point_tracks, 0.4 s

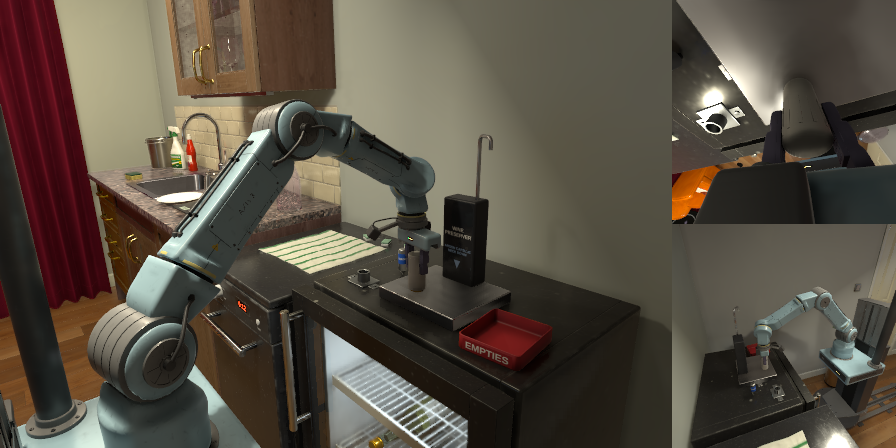R 173 89 1046, 5 96 28, 47 23 -85, 38. Base. Camera 474, -4 -96 -28
0: (410.6, 211.3, 1.012)
1: (403.0, 258.2, 1.070)
2: (418.5, 265.9, 1.021)
base: (0.000, 0.000, 0.000)

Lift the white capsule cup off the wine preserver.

0: (408.1, 213.4, 0.999)
1: (403.4, 264.7, 1.034)
2: (412.4, 264.8, 1.031)
